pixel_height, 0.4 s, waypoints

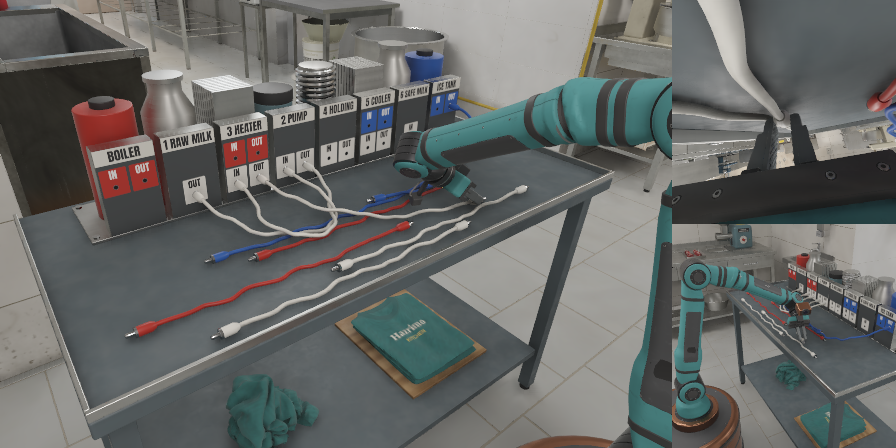R 343 547 1063, 74 60 31, -39 2 92, 16. Camera 568, 1 51 86, 100 -2 0

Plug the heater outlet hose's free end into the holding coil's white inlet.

R463184051501488502484
